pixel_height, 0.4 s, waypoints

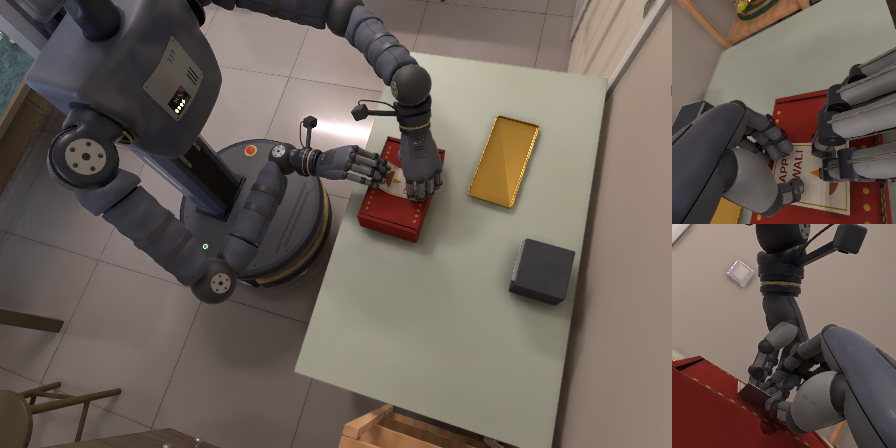R -50 891 445, 84 50 -24, 48 -87 -14, 16, tips 15 30 125, 21 60 126, 4 61 126, -12 61 121, -27 64 109. L 11 906 418, -6 100 -2, -15 1 99, 28, tips 15 -25 124, 21 -68 125, 4 -68 124, -12 -68 121, -27 -71 109. Base. Camera 989, -15 93 34, 99 16 0

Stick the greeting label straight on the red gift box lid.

R378170098500500500498t500503500i500500500m500500500r500500500l500500500 L409183074501500501503t500500500i500500500m500495504r500500500l500500500 B500500500
